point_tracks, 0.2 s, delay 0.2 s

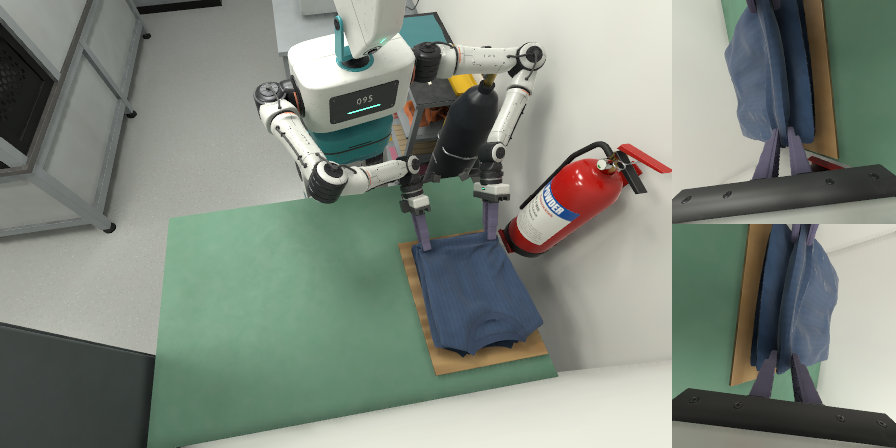R 283 67 1027, 27 94 22, 9 20 -98, 25. L 497 35 1039, 8 98 21, -9 -20 98, 14. Base. Camera 1823, -2 -47 -88
0: (415.6, 208.3, 1.001)
1: (421.2, 242.1, 1.049)
2: (426.3, 245.8, 1.005)
10: (489.6, 196.9, 1.014)
11: (485.8, 232.5, 1.056)
12: (491.7, 235.0, 1.023)
base: (0.000, 0.000, 0.000)

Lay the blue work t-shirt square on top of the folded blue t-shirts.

0: (416.4, 208.5, 0.993)
1: (421.6, 242.2, 1.045)
2: (427.7, 246.7, 0.992)
10: (490.8, 197.3, 1.008)
11: (485.4, 232.4, 1.059)
12: (494.9, 236.3, 1.006)
